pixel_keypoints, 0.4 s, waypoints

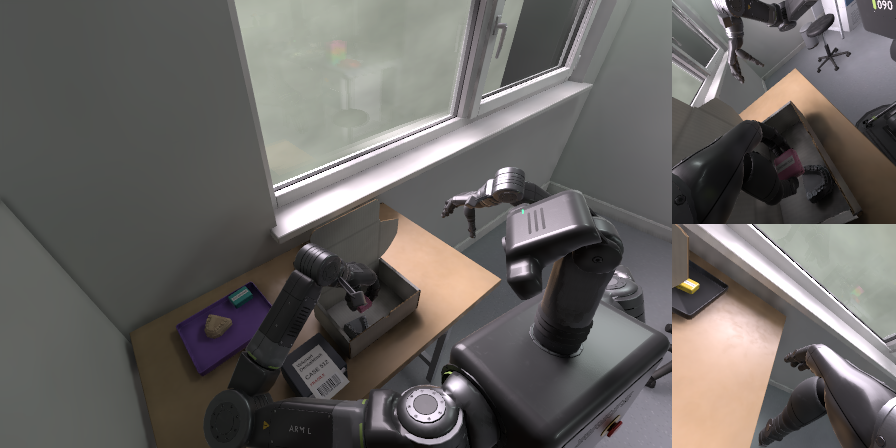R 385 -1 978, 5 77 64, -47 -55 69, 96, tips 15 -12 123, 21 106 124, 4 106 125, -13 107 122, -28 104 102. L 64 193 778, 5 77 64, -78 42 -45, 35, tips 15 -22 124, 23 -72 125, 6 -72 125, -10 -42 56, -22 -41 51. Base. Camera 774, -5 -77 -64

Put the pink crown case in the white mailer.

R629451501634514501607484501 L552551533543605535554593525t501484496i499509498m499509497r500501500l501501501 B500500500
